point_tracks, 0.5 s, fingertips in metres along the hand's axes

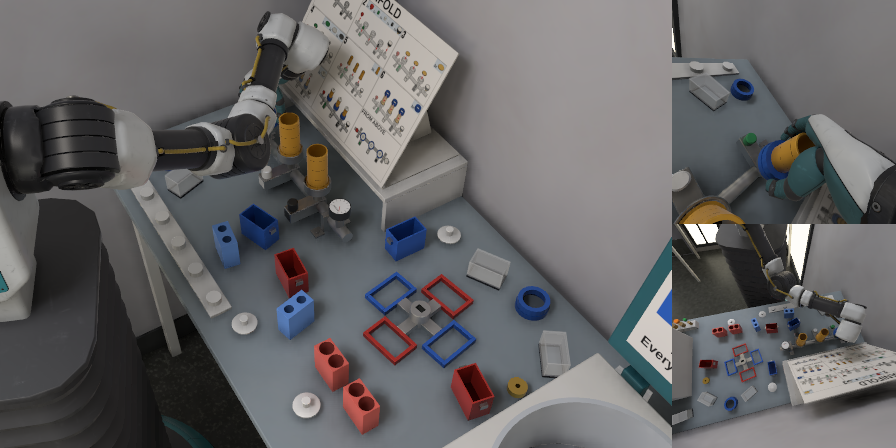R -153 -240 1661, -1 67 74, -85 -40 35, 63, tips 15 8 124, 21 86 125, 4 86 125, -12 86 122, -28 88 109. Base. Camera 1186, 0 -67 -74
0: (259.4, 64.4, 1.572)
1: (279.2, 117.4, 1.647)
2: (247.4, 103.9, 1.676)
3 thumb: (0.015, 0.008, 0.124)
4 index: (0.021, 0.086, 0.125)
5 middle: (0.004, 0.086, 0.125)
6 ring: (-0.012, 0.086, 0.122)
7 little: (-0.028, 0.088, 0.109)
base: (0.000, 0.000, 0.000)

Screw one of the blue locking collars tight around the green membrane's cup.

0: (259.5, 64.2, 1.573)
1: (276.0, 117.2, 1.647)
2: (250.4, 104.0, 1.676)
3 thumb: (0.015, 0.011, 0.124)
4 index: (0.021, 0.078, 0.125)
5 middle: (0.004, 0.079, 0.126)
6 ring: (-0.012, 0.080, 0.122)
7 little: (-0.028, 0.081, 0.109)
